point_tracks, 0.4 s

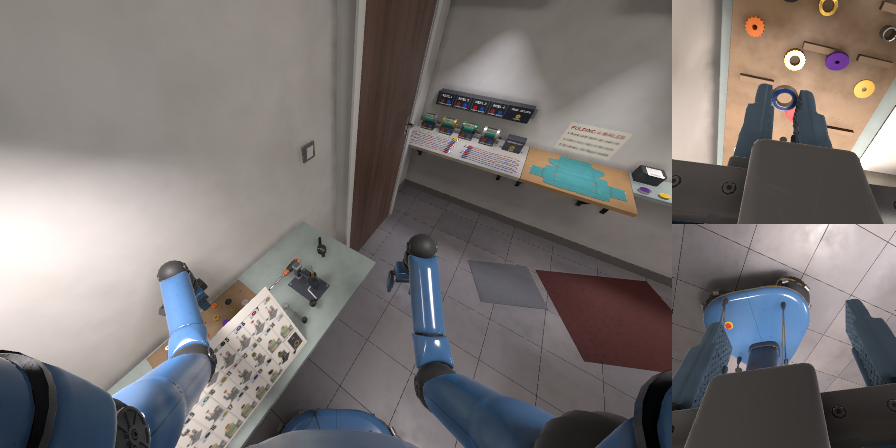R 235 218 798, 0 69 72, 100 2 -2, 94. L -497 301 871, 0 68 73, 83 41 -38, 20. Base. Camera 962, 0 -69 -72
0: (411.6, 267.1, 0.711)
1: (386.7, 286.0, 0.799)
2: (420.0, 286.7, 0.797)
10: (187.8, 288.0, 0.784)
11: (205.8, 306.2, 0.863)
12: (199.4, 300.5, 0.879)
base: (0.000, 0.000, 0.000)

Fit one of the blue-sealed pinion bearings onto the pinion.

0: (411.6, 267.0, 0.712)
1: (386.6, 285.9, 0.799)
2: (419.9, 286.6, 0.798)
10: (206.6, 258.3, 0.774)
11: (222.7, 278.6, 0.857)
12: (216.8, 275.2, 0.867)
